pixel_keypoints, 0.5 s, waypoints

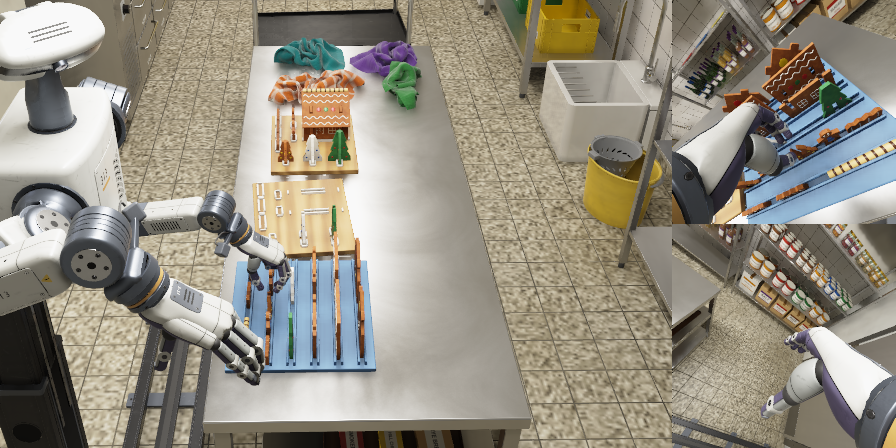R -161 174 1049, -1 81 59, 100 0 1, 96, tips 15 -12 123, 21 106 124, 4 106 125, -13 107 122, -28 104 102. L -152 139 1899, -1 81 59, -100 1 -2, 21, tips 15 -29 125, 24 -65 125, 6 -65 125, -10 -40 66, -22 -39 60. Base. Camera 2189, 1 -81 -59

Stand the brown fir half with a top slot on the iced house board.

R364596500 L431546512424608511442608511t500500500i500501500m500501500r500500500l501500500 B500500500
